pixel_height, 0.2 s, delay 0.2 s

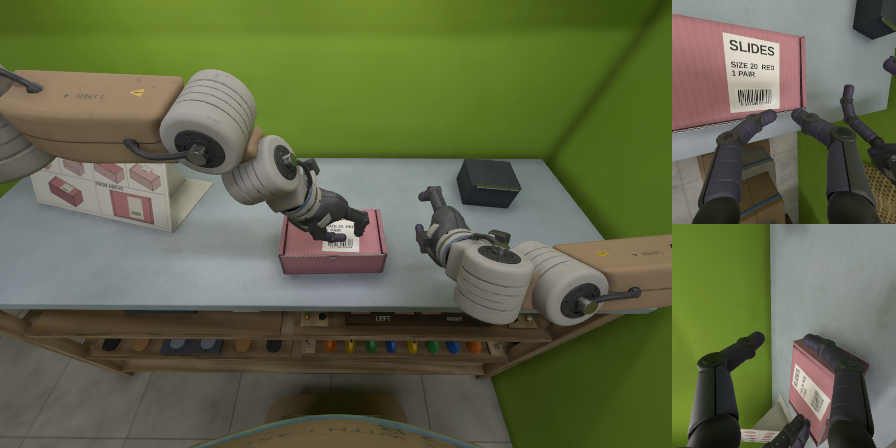R 164 384 344, -2 50 87, 0 87 -50, 45, tips 0 -31 146, 0 31 147. L 23 399 307, 46 85 27, 88 -48 -1, 17, tips 0 17 146, 0 -16 147. Base. Head 0 50. Camera 532, 0 77 64, 100 0 0

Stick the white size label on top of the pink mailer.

R423208155500500500501t500500500i500500500 L335221162500500500527t500514500i500486500 B500500500
